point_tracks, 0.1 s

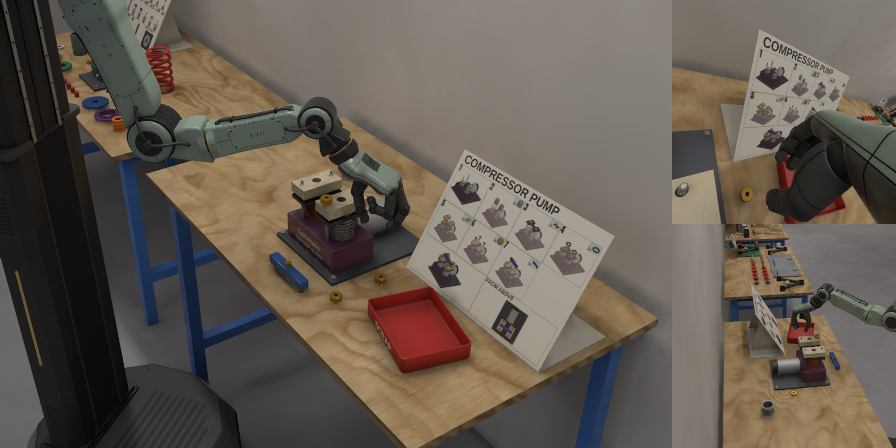R 90 -14 1756, 1 84 54, 97 13 -22, 38, tips 19 27 149, 31 85 150, 8 85 150, -13 48 80. Base. Camera 1103, -1 -84 -54
0: (378.3, 167.4, 1.691)
1: (364.0, 214.9, 1.763)
2: (390.6, 218.4, 1.750)
3: (0.019, 0.027, 0.149)
4: (0.031, 0.085, 0.150)
5: (0.008, 0.085, 0.150)
6: (-0.013, 0.048, 0.080)
base: (0.000, 0.000, 0.000)

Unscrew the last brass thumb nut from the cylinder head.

0: (373.9, 156.3, 1.685)
1: (360.0, 203.5, 1.759)
2: (385.7, 209.1, 1.739)
4: (0.031, 0.084, 0.150)
5: (0.008, 0.084, 0.150)
6: (-0.013, 0.048, 0.079)
